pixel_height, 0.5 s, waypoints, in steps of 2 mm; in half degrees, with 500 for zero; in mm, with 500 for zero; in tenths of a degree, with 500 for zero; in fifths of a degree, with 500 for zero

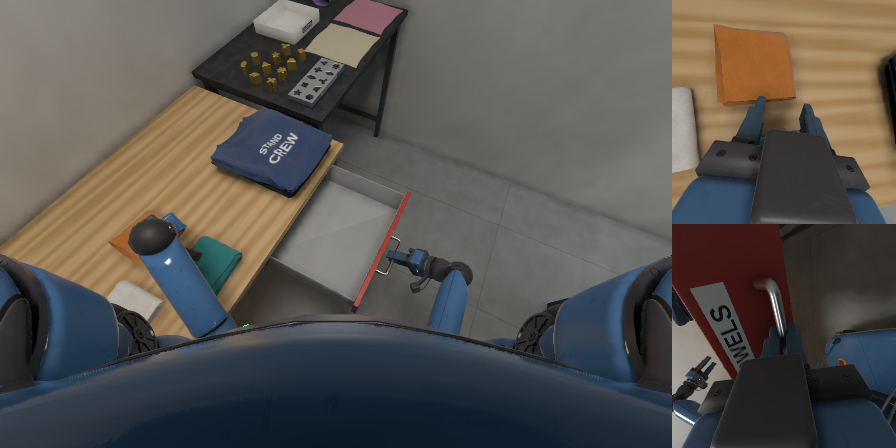R 195 852 310, -70 55 45, 49 83 -25, 12. L -461 638 308, -46 77 44, 67 -3 74, 50. Base. Head 0 63. Camera 1537, 0 89 46, 100 0 0

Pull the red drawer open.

R395256343500501500488 L166229450 B500500499
